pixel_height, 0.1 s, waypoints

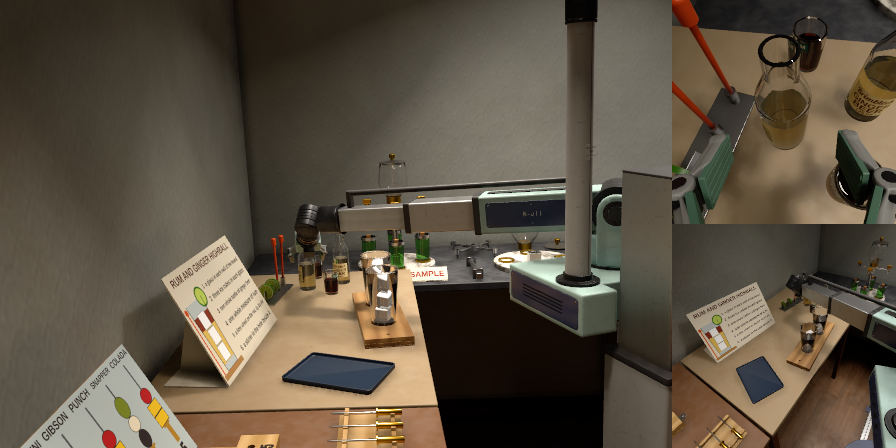R -117 498 2003, -9 64 76, 99 0 12, 78. Base. Camera 614, -1 20 98, 100 6 0

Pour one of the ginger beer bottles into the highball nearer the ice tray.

R306256116500500500500 B500500500
